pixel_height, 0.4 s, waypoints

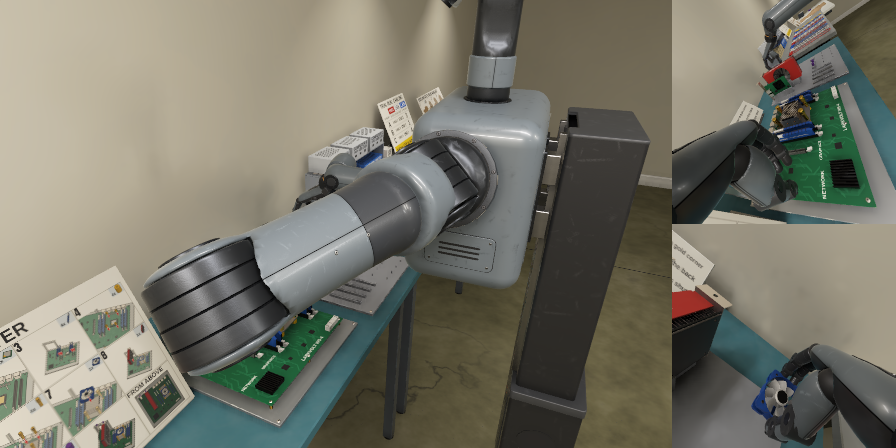R -84 626 1331, 0 100 0, -89 -1 46, 52, tips 16 13 124, 27 81 125, 6 81 124, -13 42 57. L -195 584 707, 0 100 0, 6 0 -100, 20, tips 17 -29 124, 25 -65 124, 6 -65 125, -13 -41 66. Base. Camera 702, 0 43 90, 100 0 0

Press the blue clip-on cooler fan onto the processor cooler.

R307211120499499500485t503534492i499483497m500483496r500500500 L233342119500500500499t500499500i500500500m500500500r500500500 B500500501
